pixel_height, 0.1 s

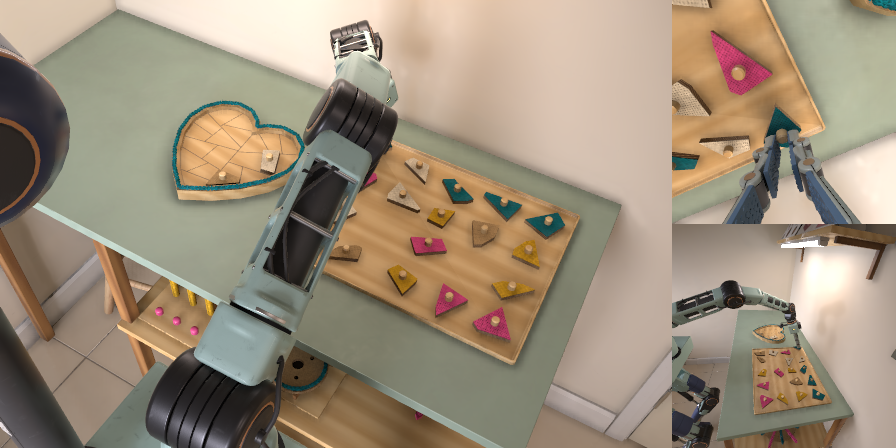R 125 903 1035, 25 93 28, -73 -1 68, 13. Base. Camera 974, 3 75 66, 100 -4 0

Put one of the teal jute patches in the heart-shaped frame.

R365124096500508500487
